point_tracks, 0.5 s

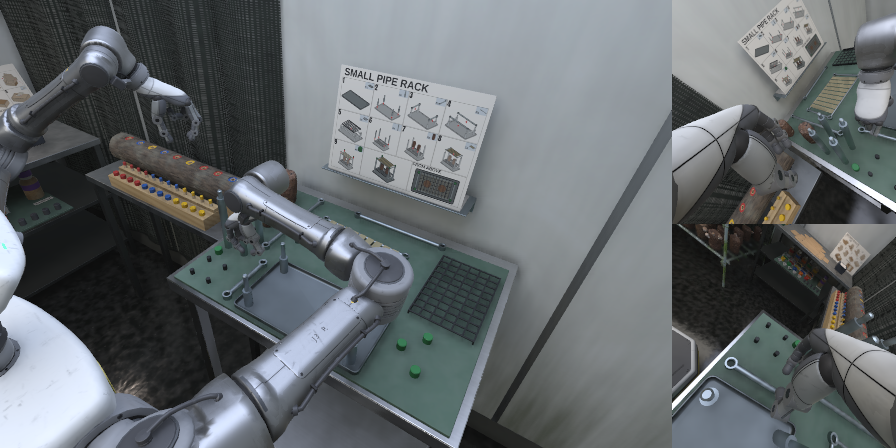R -222 73 966, 13 86 50, -85 -17 51, 11, tips 17 31 122, 18 70 124, 7 47 80, -11 44 71. L -391 -221 953, -4 80 60, -87 27 -42, 35, tips 14 -25 134, 26 -76 135, 6 -76 135, -11 -44 71. Base. Camera 745, 4 -80 -60
0: (235.4, 210.6, 0.906)
1: (252.2, 253.1, 0.958)
2: (243.2, 250.5, 0.974)
3: (0.017, 0.031, 0.122)
4: (0.018, 0.070, 0.124)
5: (0.007, 0.047, 0.080)
6: (-0.011, 0.044, 0.071)
10: (168.2, 86.3, 0.881)
11: (167.6, 136.7, 0.942)
12: (190.1, 132.9, 0.965)
13: (0.014, -0.025, 0.134)
14: (0.026, -0.076, 0.135)
15: (0.006, -0.076, 0.135)
16: (-0.011, -0.044, 0.071)
base: (0.000, 0.000, 0.000)

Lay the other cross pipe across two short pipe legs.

0: (235.6, 222.1, 0.930)
1: (251.9, 262.8, 0.983)
2: (243.2, 260.1, 0.998)
3: (0.017, 0.032, 0.123)
5: (0.007, 0.047, 0.081)
6: (-0.011, 0.044, 0.070)
10: (168.7, 86.0, 0.880)
11: (167.9, 136.5, 0.941)
12: (190.5, 132.7, 0.964)
13: (0.015, -0.025, 0.134)
